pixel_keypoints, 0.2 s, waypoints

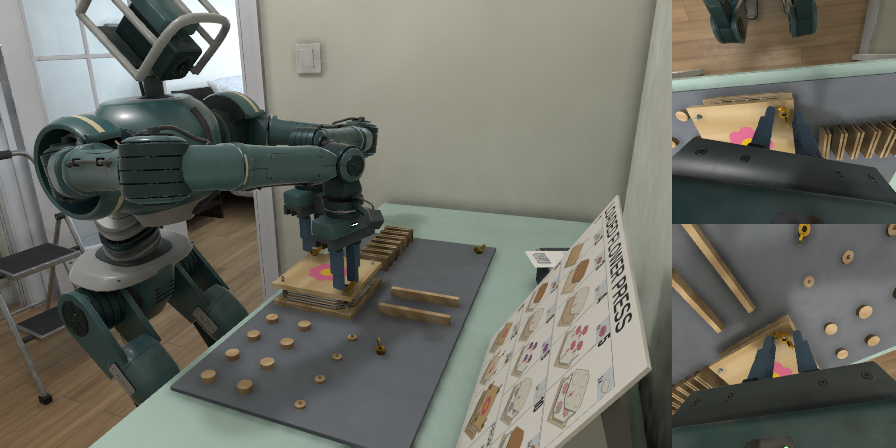R 17 96 900, 4 94 33, -68 27 -68, 26. L -46 39 1062, 4 94 33, 68 -27 68, 26. Base. Camera 1232, -4 -94 -33

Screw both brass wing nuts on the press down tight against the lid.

R506484500513577488504582512 L474444500482525490473528511
